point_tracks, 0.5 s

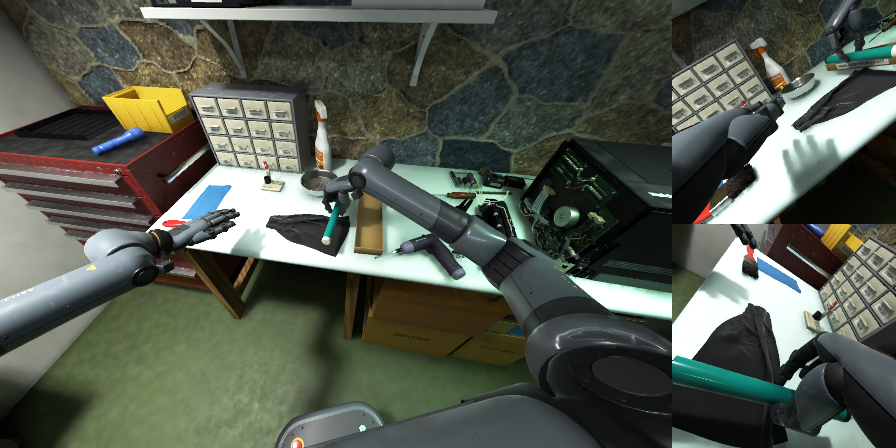R 1 -44 712, -1 70 72, -84 -39 37, 8, tips 14 30 123, 25 64 125, 6 45 64, -14 42 57. L -325 61 630, 25 49 83, -33 85 -41, 28, tips 58 -103 74, 33 -143 97, 6 -153 101, -22 -144 97. Base. Head -11 46. Camera 1355, 0 -70 -72
0: (335.9, 177.2, 0.626)
1: (339.2, 210.7, 0.707)
2: (331.7, 207.4, 0.717)
3: (0.014, 0.030, 0.123)
4: (0.025, 0.064, 0.125)
5: (0.006, 0.045, 0.064)
6: (-0.014, 0.042, 0.057)
10: (184.8, 224.0, 0.530)
11: (214.6, 252.7, 0.620)
12: (223.9, 237.3, 0.640)
13: (0.058, -0.103, 0.074)
14: (0.033, -0.143, 0.097)
15: (0.006, -0.153, 0.101)
16: (-0.022, -0.144, 0.097)
base: (0.000, 0.000, 0.000)
head: (-0.199, 0.798)

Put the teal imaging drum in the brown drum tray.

0: (361.8, 170.6, 0.649)
1: (361.2, 203.1, 0.732)
2: (355.5, 201.4, 0.738)
3: (0.018, 0.046, 0.118)
4: (0.024, 0.048, 0.119)
6: (-0.013, 0.042, 0.057)
16: (-0.021, -0.144, 0.098)
